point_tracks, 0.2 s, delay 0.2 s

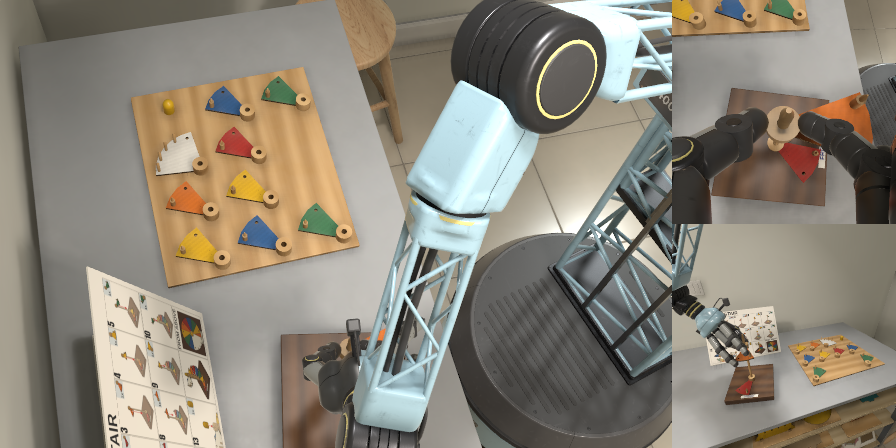R 22 187 1265, -9 -24 97, 99 -9 7, 24, tips 0 -25 176, 30 102 174, 0 22 178, -30 94 176. Camera 1433, 6 -47 -88
0: (359.1, 384.2, 1.149)
1: (335.0, 351.4, 1.264)
2: (364.3, 348.4, 1.266)
3: (0.000, -0.025, 0.176)
4: (0.030, 0.102, 0.174)
5: (0.000, 0.022, 0.178)
6: (-0.030, 0.094, 0.176)

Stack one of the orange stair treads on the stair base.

0: (355.2, 401.0, 1.218)
1: (337.4, 368.2, 1.333)
2: (355.5, 366.3, 1.335)
3: (0.000, -0.015, 0.172)
4: (0.030, 0.108, 0.170)
5: (0.000, 0.006, 0.172)
6: (-0.030, 0.095, 0.176)
